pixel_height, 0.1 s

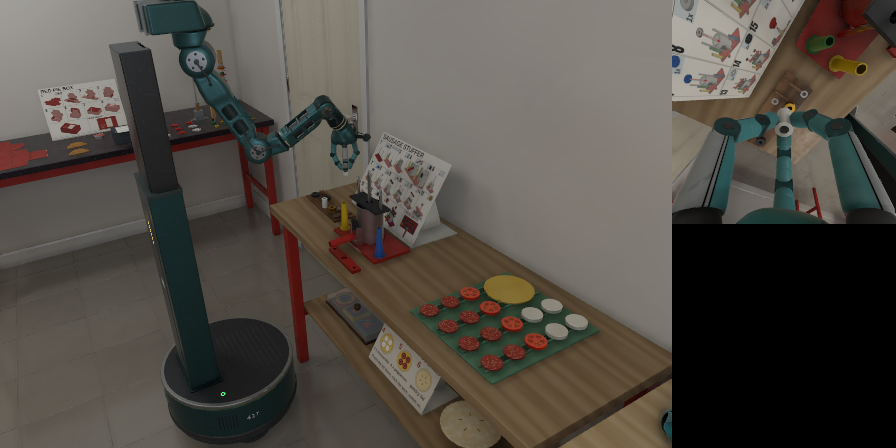R -2 709 1804, 1 100 1, -85 1 -52, 15, tips 0 -16 152, 14 8 152, -12 7 152. Base. Camera 906, -2 46 89, 100 5 0

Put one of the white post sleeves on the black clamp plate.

R348158235500509501486t500510495i487492493m513492493 B500500500
